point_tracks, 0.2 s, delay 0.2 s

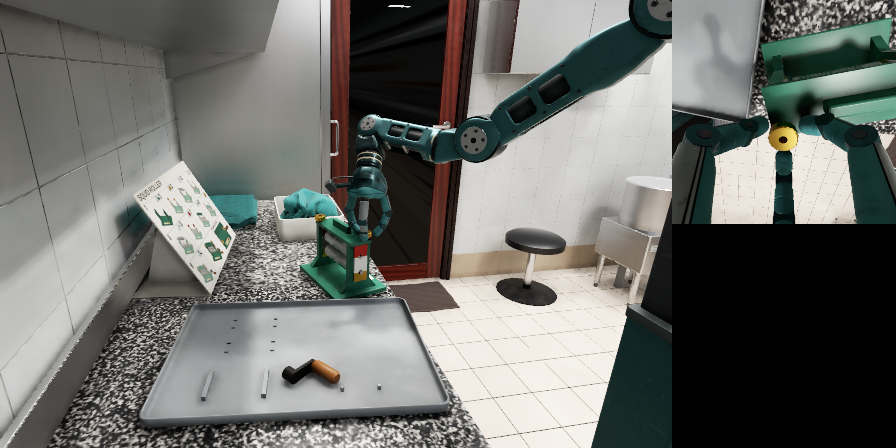R 73 18 1005, 0 94 33, 21 -32 92, 35, tips 0 -26 152, 22 13 152, -22 13 152. Base. Camera 1358, 1 -94 -33
0: (366.6, 182.4, 0.966)
1: (363.4, 234.4, 0.980)
2: (366.8, 226.7, 1.031)
3: (0.000, -0.026, 0.152)
4: (0.022, 0.013, 0.152)
5: (-0.022, 0.013, 0.152)
base: (0.000, 0.000, 0.000)

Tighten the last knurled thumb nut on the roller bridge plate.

0: (366.8, 182.1, 0.966)
1: (363.8, 233.8, 0.982)
2: (366.9, 226.8, 1.029)
3: (0.000, -0.023, 0.152)
4: (0.020, 0.012, 0.152)
5: (-0.019, 0.011, 0.153)
